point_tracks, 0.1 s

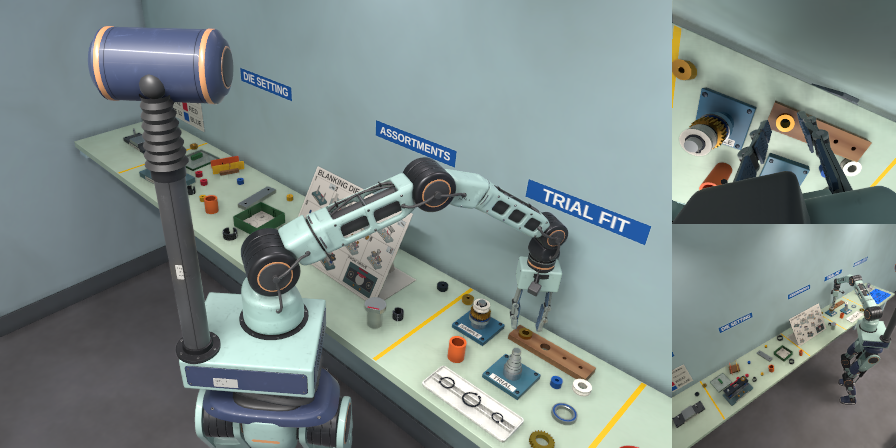R 492 249 1530, 0 84 54, 99 8 -13, 49. Base. Camera 1089, 0 -85 -53
0: (534.9, 283.3, 1.465)
1: (512.6, 318.6, 1.534)
2: (540.3, 321.3, 1.525)
base: (0.000, 0.000, 0.000)

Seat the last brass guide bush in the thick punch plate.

0: (534.9, 284.3, 1.465)
1: (512.6, 319.5, 1.534)
2: (540.3, 322.3, 1.525)
